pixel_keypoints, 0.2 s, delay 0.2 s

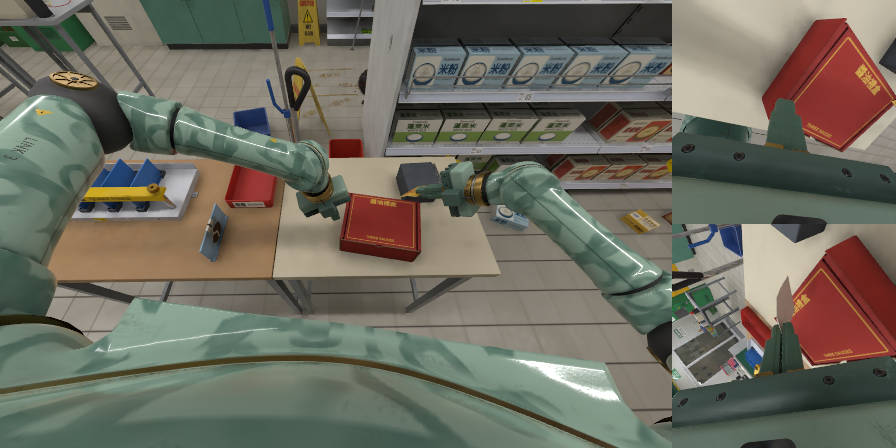R 219 -82 568, -56 -8 82, 41 84 36, 0. L -3 -24 591, 27 40 88, 93 -35 -12, 0. Base. Camera 1449, 0 -51 -86

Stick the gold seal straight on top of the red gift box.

R608462484568447501569454496 L485446538507481519501488516 B500500500
